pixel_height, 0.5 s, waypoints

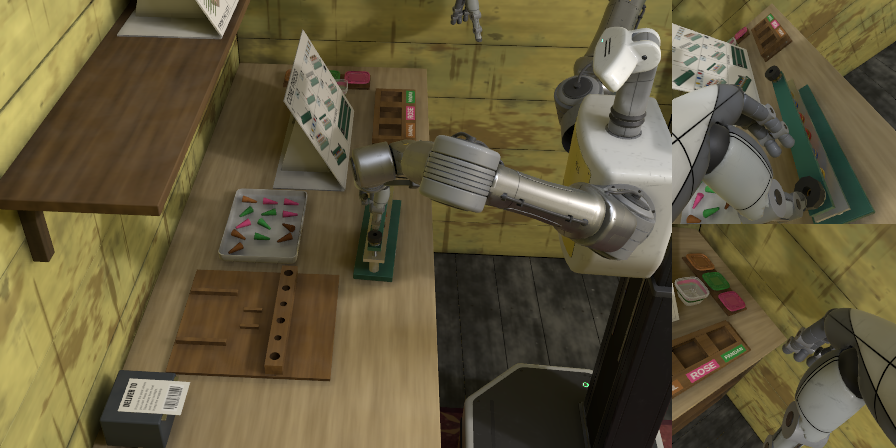R 343 857 1953, 0 100 0, -31 0 95, 104, tips 9 -10 133, 25 112 135, 7 113 135, -11 113 131. L 86 1027 1352, 0 100 0, -4 0 -100, 47, tips 13 -19 134, 26 -82 136, 7 -82 135, -11 -43 71. Base. Camera 1189, 0 61 79, 100 0 0

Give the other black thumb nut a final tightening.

R465027332500500500500 L375222151499496500499t500500500i500500500m500500499r500500499 B500501500
